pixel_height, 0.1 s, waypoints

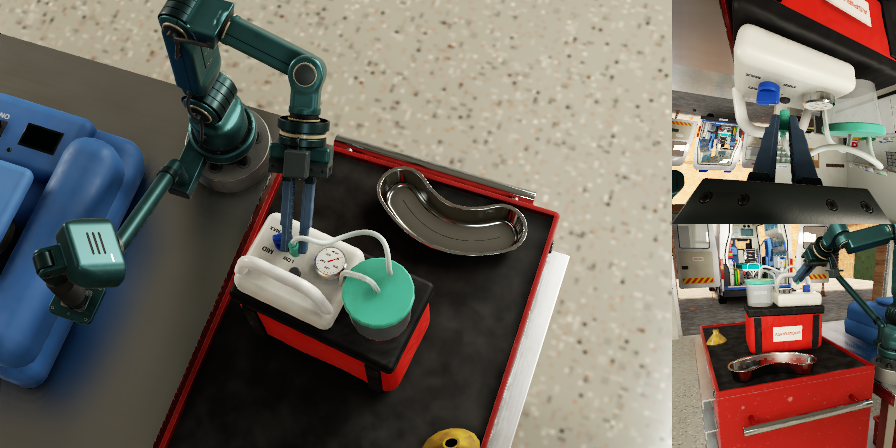R -166 1342 551, -13 59 -80, 99 1 -16, 12. Camera 1589, -7 92 39, 100 8 0

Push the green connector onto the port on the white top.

R292254240501499502491
